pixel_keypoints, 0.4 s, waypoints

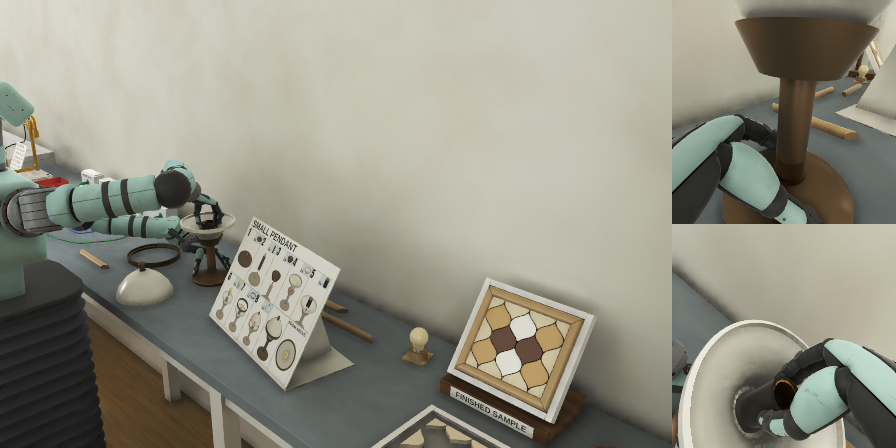R -390 2 1905, -1 93 36, 79 -21 57, 30, tips 12 19 104, 18 61 105, 4 62 105. L -388 147 1956, 24 85 -46, -97 17 -20, 81, tips 14 13 103, 18 -89 104, 3 -92 105. Base. Camera 845, 0 -94 -35

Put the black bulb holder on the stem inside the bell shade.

R369443501367499510378500491t503518495i499488498m500490497 L370521501361575502391567501t492490502i500500500m496510502 B500500500
